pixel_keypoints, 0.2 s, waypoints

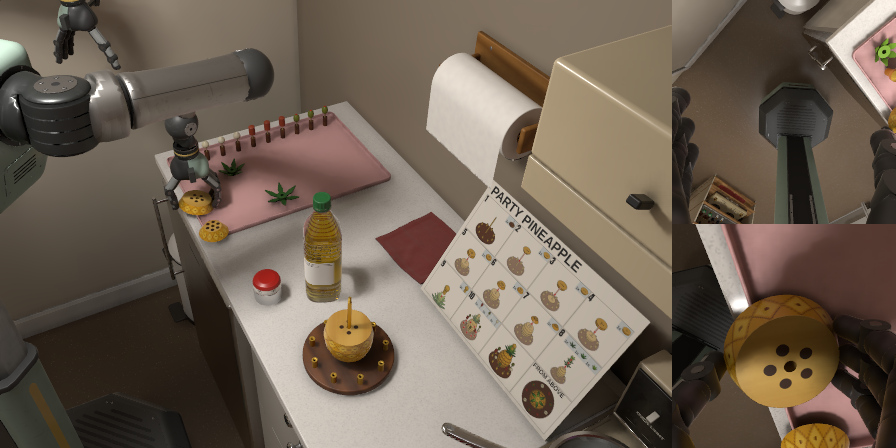R -357 -61 1659, 0 73 68, 95 -21 23, 81, tips 0 -52 145, 23 43 147, 0 47 147, -23 43 147. L -616 -413 1627, 0 73 68, 94 23 -24, 126, tips 0 76 145, 23 -74 147, 0 -74 147, -23 -74 147. Base. Camera 1113, 0 -73 -68

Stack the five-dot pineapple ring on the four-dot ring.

R353407500343468501377458499t500507500i500495500m500492500r500496500 L242184500279259500230245500 B500500500
